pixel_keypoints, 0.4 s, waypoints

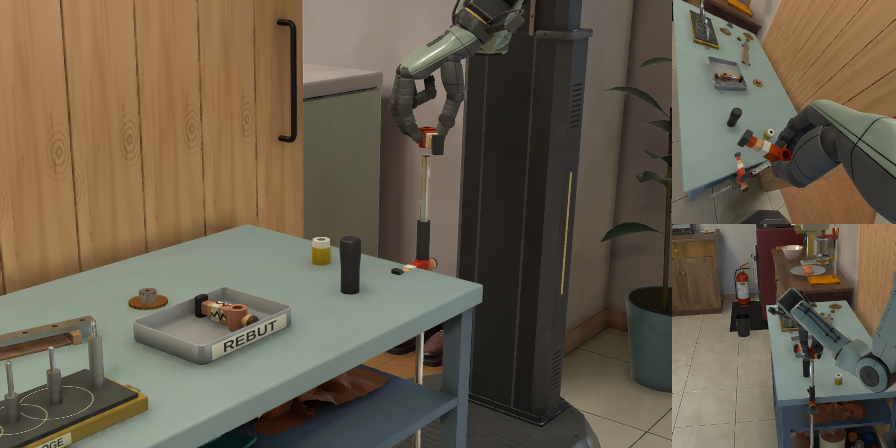R 142 -146 1469, -1 96 28, -100 0 -2, 16, tips 19 37 148, 30 71 149, 9 72 149, -14 52 67. Camera 482, 1 -96 -28

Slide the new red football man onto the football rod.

R592257502596371502582371502t502516495i499494498m499490495r500500500
